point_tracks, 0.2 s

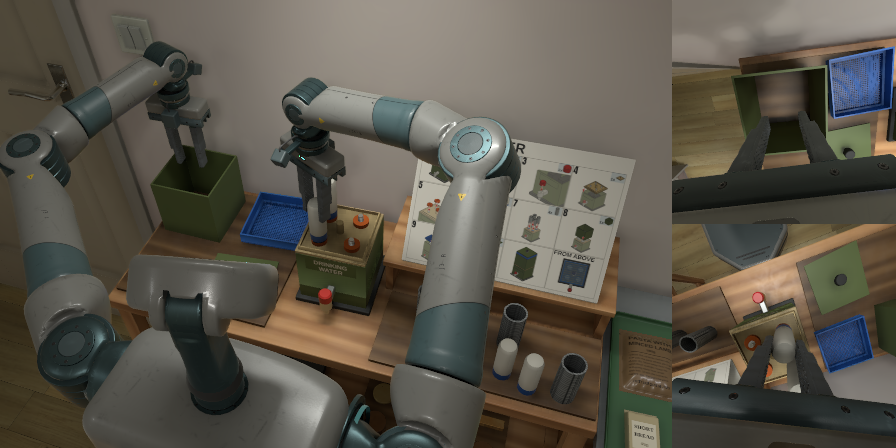R -39 -29 1306, 3 69 72, -70 -50 51, 35. L -337 -153 1519, 5 69 72, 95 18 -23, 46. Base. Camera 1175, -4 -69 -72
0: (311.9, 163.4, 1.219)
1: (325.1, 215.3, 1.292)
2: (306.2, 201.9, 1.320)
10: (179.3, 116.1, 1.432)
11: (203.3, 159.9, 1.511)
12: (177.9, 155.5, 1.527)
base: (0.000, 0.000, 0.000)

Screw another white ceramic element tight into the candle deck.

0: (311.9, 163.9, 1.221)
1: (317.4, 218.4, 1.289)
2: (314.1, 200.2, 1.326)
10: (179.3, 116.0, 1.432)
11: (203.4, 159.8, 1.511)
12: (177.9, 155.4, 1.527)
